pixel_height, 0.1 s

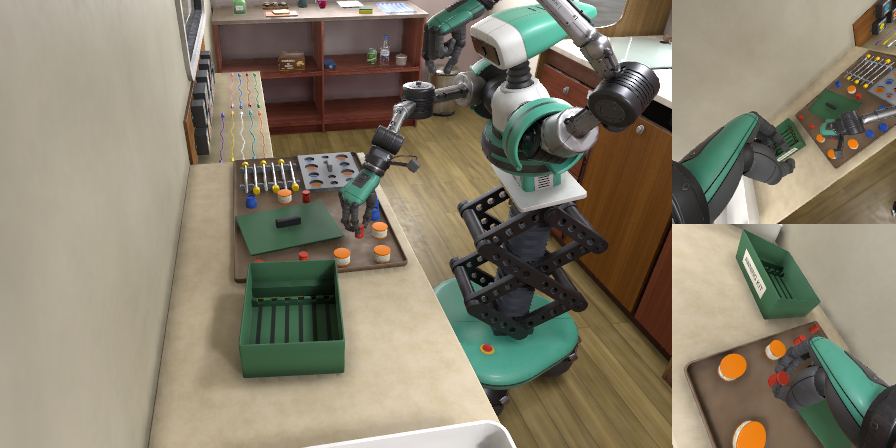R 60 707 1094, 1 100 0, -74 0 -67, 15, tips 15 32 124, 24 60 126, 6 62 125, -10 40 60, -21 39 55. L 207 297 1037, 0 100 0, 100 0 4, 5, tips 15 -32 124, 16 -60 125, 6 -44 75, -10 -40 66, -21 -39 60. Base. Camera 779, 0 54 84, 100 0 0

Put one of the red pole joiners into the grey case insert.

R358207114500501500485t501513496i499493498m500494498r500501497l500501498 L440066482500500500501t500500500i500499500m500500501r500500500l500500500 B500500500
